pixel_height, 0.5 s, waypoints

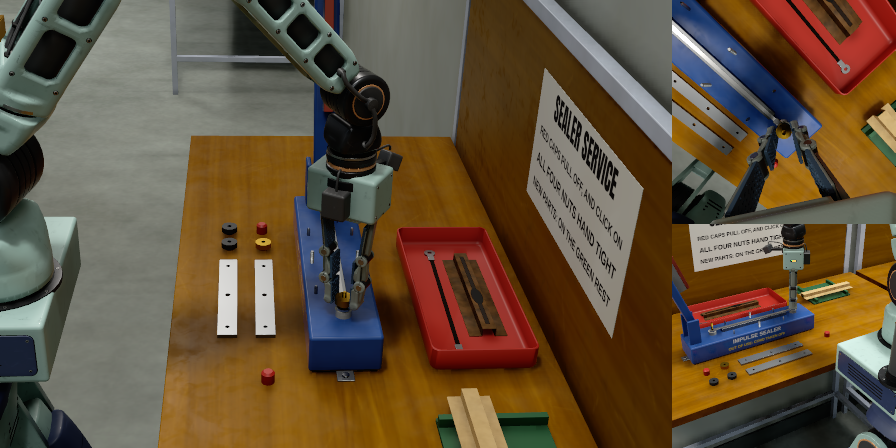R 41 705 1132, 0 100 0, 90 0 -44, 24. Base. Camera 806, 2 47 88, 100 -4 0

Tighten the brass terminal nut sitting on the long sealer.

R344288101500634499476 B500500500
